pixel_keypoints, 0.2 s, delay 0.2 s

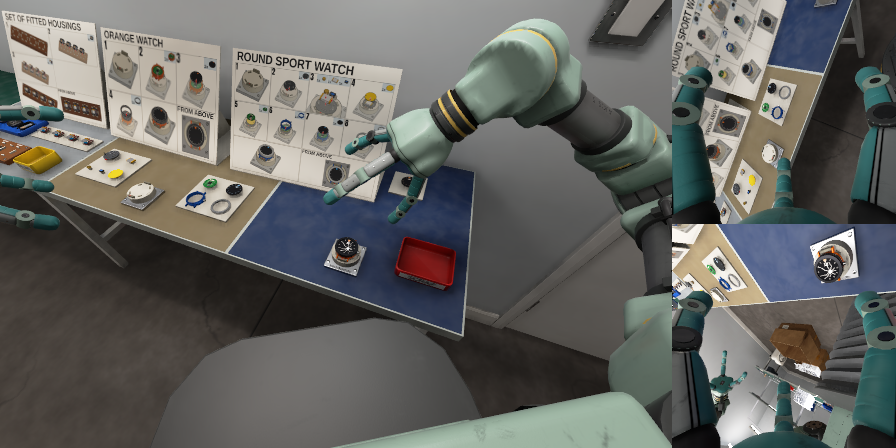R 41 -61 445, -64 44 63, 17 88 -45, 142, tips 0 -82 147, 71 41 147, -71 41 147. L -400 -68 378, 66 3 75, 43 81 -41, 142, tips 0 82 147, 71 -41 147, -71 -41 147. Base. Camera 498, 0 -65 -76

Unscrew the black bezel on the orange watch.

R573382499528410551507503479 L096396500 B500500500
